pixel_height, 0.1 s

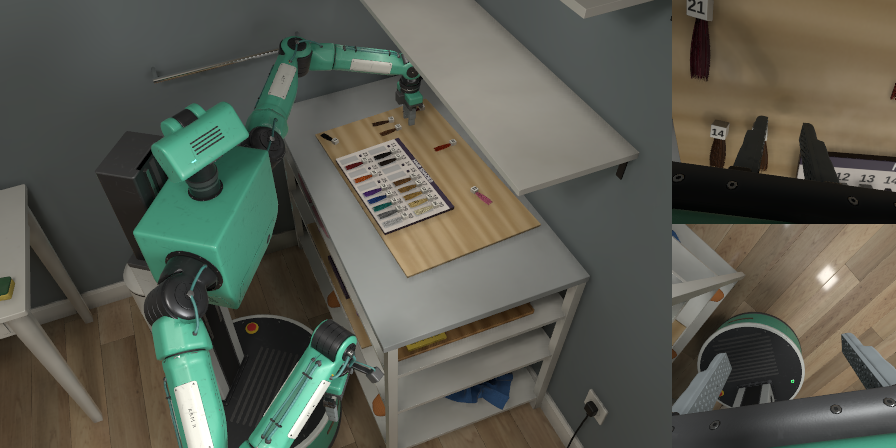R -80 1285 671, 1 100 -1, -29 -1 -96, 110. L 155 1325 1699, -1 100 -1, 32 0 -95, 32. Base. Camera 1389, -5 73 68, 100 7 0

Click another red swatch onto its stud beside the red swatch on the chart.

R340391104 L415106062501504499500 B500500500
